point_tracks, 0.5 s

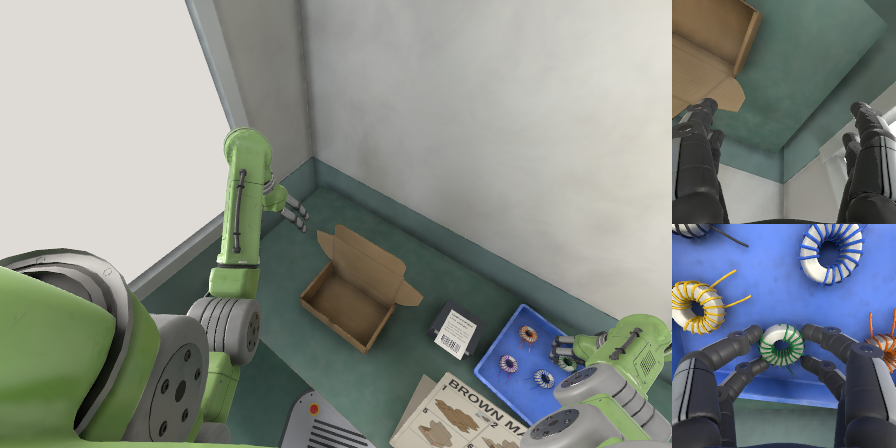R 655 388 788, 0 59 81, -80 -48 35, 37, tips 18 -28 146, 18 24 145, -18 25 145, -18 -24 145. L -155 -12 728, 3 48 88, -99 -11 9, 126, tips 19 74 147, 18 -74 147, -18 -74 147, -18 74 147. Base. Camera 1667, 0 -59 -81
0: (598.6, 350.4, 0.692)
1: (577.3, 366.5, 0.778)
2: (555.4, 353.4, 0.798)
3: (0.018, -0.028, 0.146)
4: (0.018, 0.024, 0.145)
5: (-0.018, 0.025, 0.145)
6: (-0.018, -0.024, 0.145)
10: (264.4, 192.0, 0.623)
11: (248.9, 215.7, 0.734)
12: (303.2, 221.5, 0.721)
13: (0.019, 0.074, 0.147)
14: (0.018, -0.074, 0.147)
15: (-0.018, -0.074, 0.147)
16: (-0.018, 0.074, 0.147)
base: (0.000, 0.000, 0.000)

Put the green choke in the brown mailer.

0: (597.6, 350.8, 0.693)
1: (575.9, 366.5, 0.780)
2: (555.4, 354.2, 0.799)
3: (0.018, -0.025, 0.147)
4: (0.018, 0.024, 0.147)
5: (-0.018, 0.025, 0.146)
6: (-0.018, -0.025, 0.147)
10: (264.4, 192.0, 0.623)
11: (248.9, 215.7, 0.734)
12: (303.2, 221.6, 0.721)
13: (0.019, 0.073, 0.147)
